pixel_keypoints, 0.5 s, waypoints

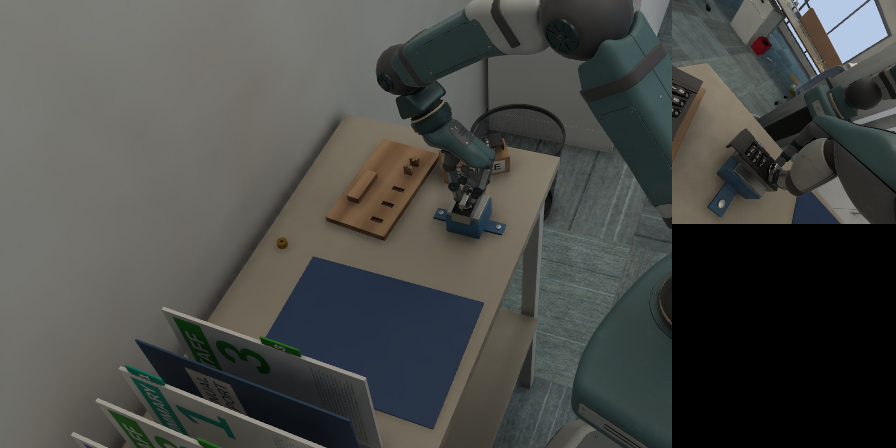R 211 -46 1256, 4 79 62, 87 28 -41, 1, tips 14 34 124, 16 55 125, 7 45 63. Base. Camera 1008, -16 -66 -74

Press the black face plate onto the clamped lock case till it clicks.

R634370506625461505634465506t507540478i508463477m500500501 B500500500
